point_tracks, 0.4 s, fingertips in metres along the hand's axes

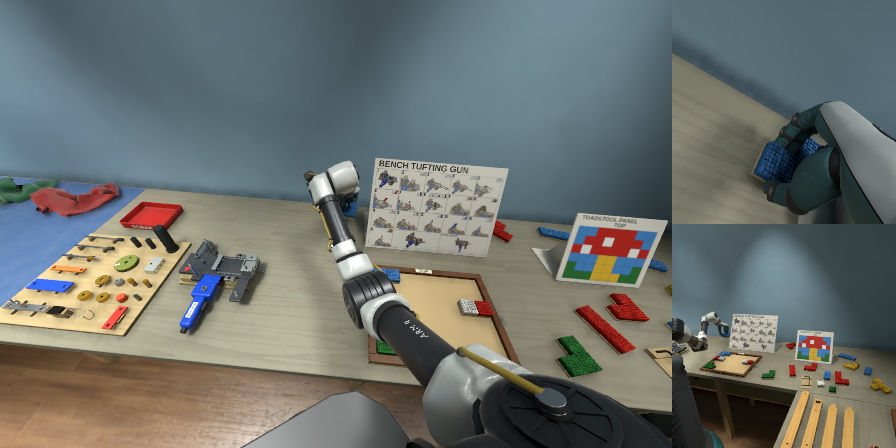R 17 -55 802, -5 72 69, 20 -67 72, 34, tips 15 22 124, 23 70 125, 6 71 126, -10 40 58, -21 40 54. Base. Head -26 38. Camera 600, 5 -72 -69
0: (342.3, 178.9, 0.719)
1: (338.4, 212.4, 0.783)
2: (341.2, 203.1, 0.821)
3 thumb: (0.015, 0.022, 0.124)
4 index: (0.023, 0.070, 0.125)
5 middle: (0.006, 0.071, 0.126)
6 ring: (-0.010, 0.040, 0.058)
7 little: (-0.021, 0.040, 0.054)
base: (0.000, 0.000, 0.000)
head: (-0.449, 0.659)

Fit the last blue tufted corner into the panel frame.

0: (342.6, 179.4, 0.698)
1: (340.5, 212.6, 0.766)
2: (339.4, 205.4, 0.794)
3 thumb: (0.016, 0.038, 0.120)
4 index: (0.022, 0.063, 0.123)
5 middle: (0.006, 0.062, 0.123)
6 ring: (-0.011, 0.042, 0.056)
7 little: (-0.021, 0.041, 0.052)
